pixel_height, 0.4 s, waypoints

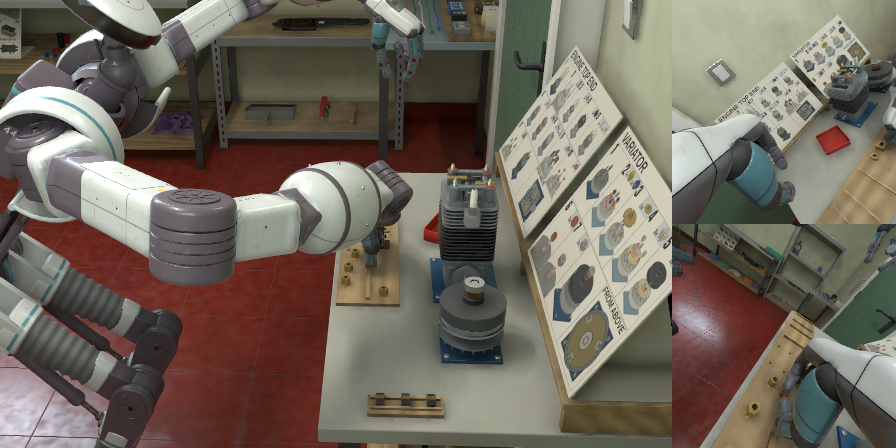R 58 891 1428, 0 100 4, 5 -4 100, 3, tips 24 40 132, 27 73 135, 9 55 85. L 127 610 1746, 0 100 0, -92 0 39, 11, tips 21 -36 153, 23 -80 155, 9 -54 93. Base. Camera 896, -1 49 87, 100 1 0

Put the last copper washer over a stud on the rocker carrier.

R370254013500500500497t501504498i500495498m500500494 L397071287500500500499t500500500i500500500m500500500 B500500500
